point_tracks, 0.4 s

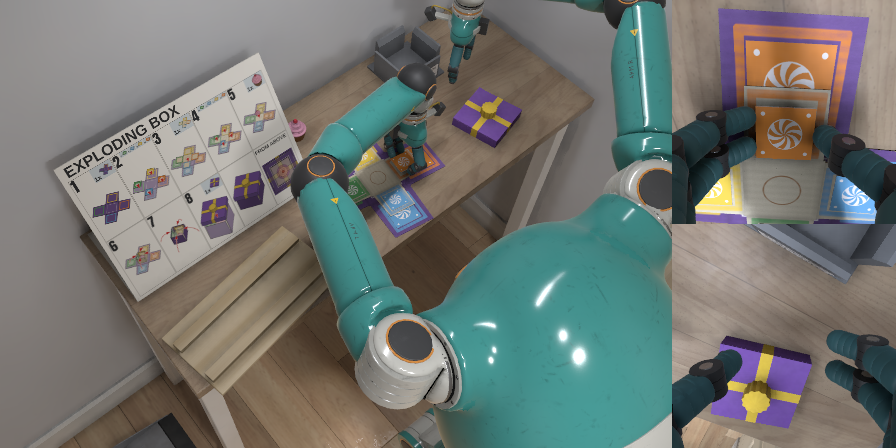R 258 -338 1537, 2 53 85, 33 -80 49, 57, tips 0 -38 145, 12 37 146, -12 37 146. L 141 -135 1512, -2 51 86, 51 74 -43, 38, tips 0 29 146, 12 -27 147, -12 -27 146. Base. Camera 2021, 0 -52 -85
0: (464.4, 20.0, 1.436)
1: (452.1, 76.2, 1.518)
2: (461.2, 50.9, 1.556)
3: (0.000, -0.038, 0.145)
4: (0.012, 0.037, 0.146)
5: (-0.012, 0.037, 0.146)
10: (408.8, 121.8, 1.409)
11: (410.7, 168.1, 1.499)
12: (395.3, 148.4, 1.524)
13: (0.000, 0.029, 0.146)
14: (0.012, -0.027, 0.147)
15: (-0.012, -0.027, 0.146)
base: (0.000, 0.000, 0.000)

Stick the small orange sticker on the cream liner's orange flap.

0: (464.3, 19.8, 1.435)
1: (452.0, 76.2, 1.518)
2: (461.2, 50.7, 1.556)
10: (408.8, 123.0, 1.412)
11: (410.5, 168.8, 1.503)
12: (395.4, 149.5, 1.528)
13: (0.000, 0.028, 0.145)
